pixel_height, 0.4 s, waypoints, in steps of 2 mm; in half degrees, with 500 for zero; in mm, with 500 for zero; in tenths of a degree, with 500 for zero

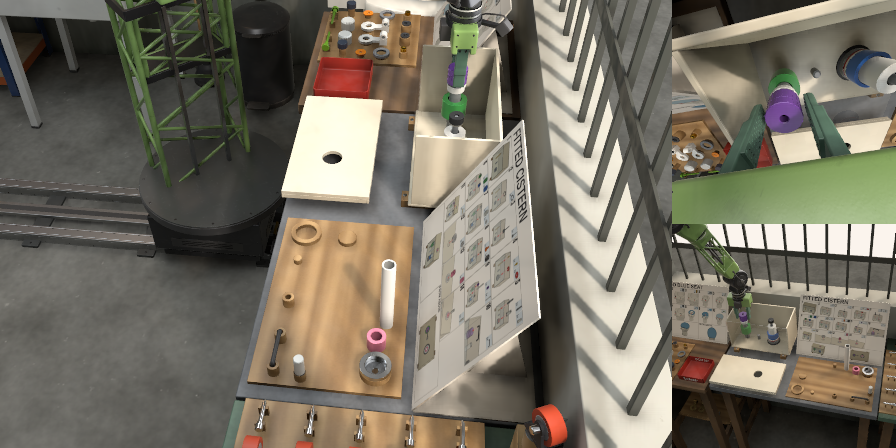R 234 859 1274, 0 100 0, -6 0 -100, 49. Base. Camera 1819, -1 71 70, 100 2 0

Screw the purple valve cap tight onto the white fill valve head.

R456076480499423499500 B500500500
